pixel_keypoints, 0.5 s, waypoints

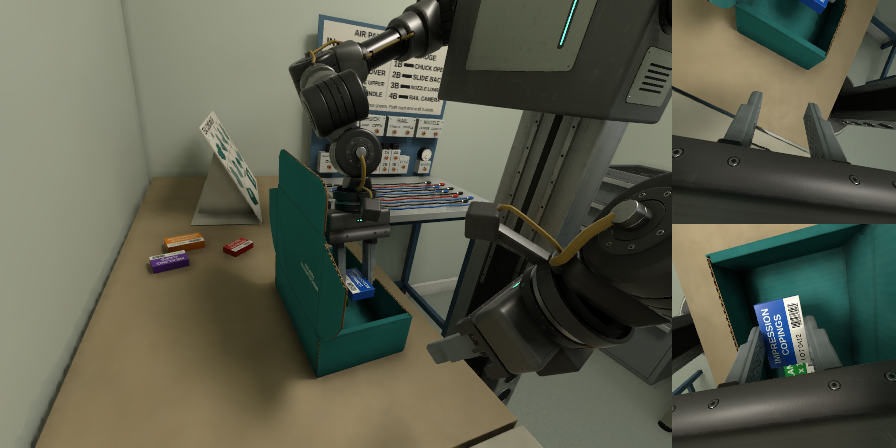R 31 94 526, 1 98 20, -90 10 -42, 41. L 130 124 337, -32 51 80, 80 -30 51, 45. Base. Camera 394, 10 -91 -41

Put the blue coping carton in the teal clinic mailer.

R512537562525628555498638562 L715620499 B500500500
